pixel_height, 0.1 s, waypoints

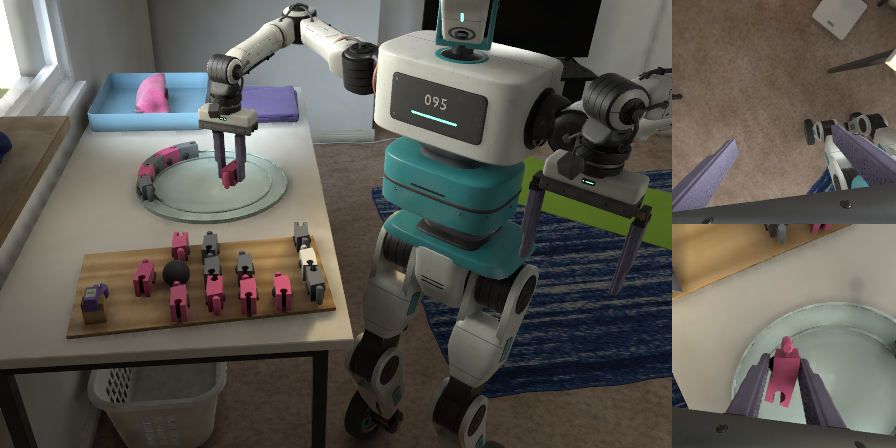R -230 719 1370, 1 100 0, -95 1 31, 38. L 367 545 774, 0 100 0, -78 0 63, 128. Base. Camera 821, 2 53 85, 100 -3 0

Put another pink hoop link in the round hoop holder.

R219160102500526500463 L569265276 B500500500
